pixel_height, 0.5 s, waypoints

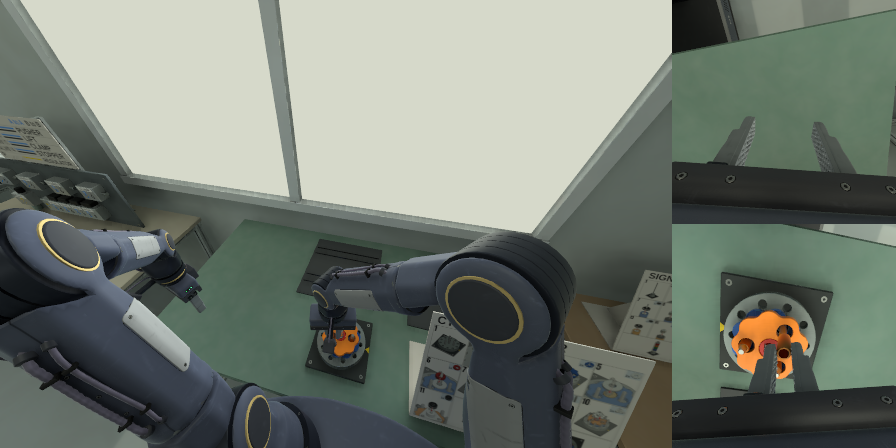R -7 632 272, -1 100 0, -100 -1 -1, 15. L -405 580 337, 0 100 0, -87 0 49, 60. Base. Camera 762, 0 65 76, 100 0 0

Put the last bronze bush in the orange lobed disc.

R332337101501500500485 L192301181 B500500500
